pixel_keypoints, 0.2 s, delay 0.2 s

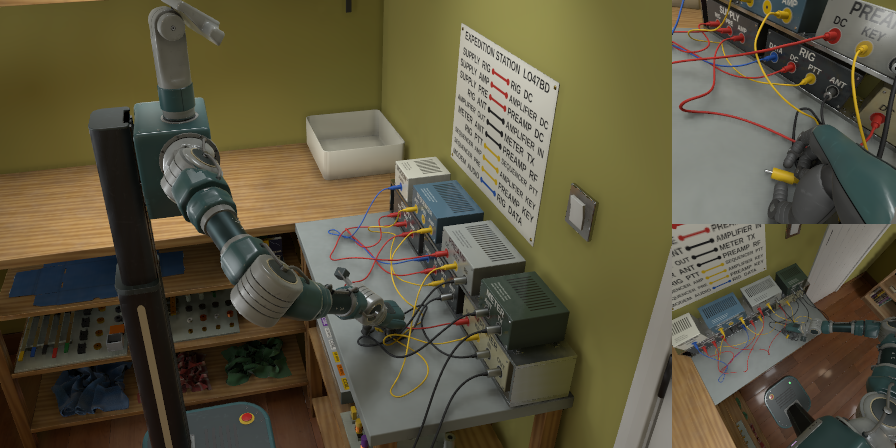R 99 256 1600, -18 66 73, 83 -30 47, 9, tips 18 29 107, 18 64 108, 6 43 74, -10 40 66, -21 39 60. Base. Camera 1031, -1 -86 -51

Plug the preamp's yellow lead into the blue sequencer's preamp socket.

R551615501536660502543655500t500504500i501491500m500500500r500500500l500500500 B500500500
